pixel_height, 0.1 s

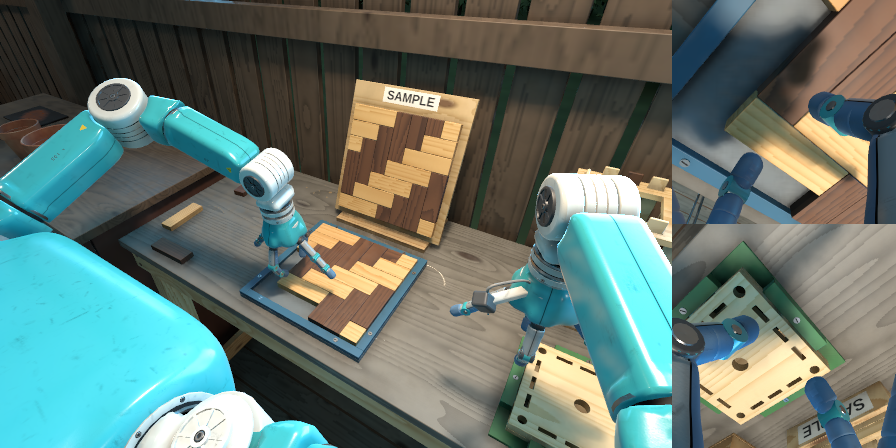R 234 438 310, 0 100 0, 48 0 87, 43, tips 0 -28 123, 93 0 112, 0 28 123, -94 0 110. L -105 527 571, 10 99 7, 56 -12 82, 43, tips 0 28 123, 96 0 109, 0 -28 123, -96 0 109. Base. Camera 588, -2 60 80, 100 4 0

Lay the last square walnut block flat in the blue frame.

R524339150500500500499t500500500i503500497m500501500r498500498 L284246064499499502499t500499500i500500500m500501500r500500500 B500500500
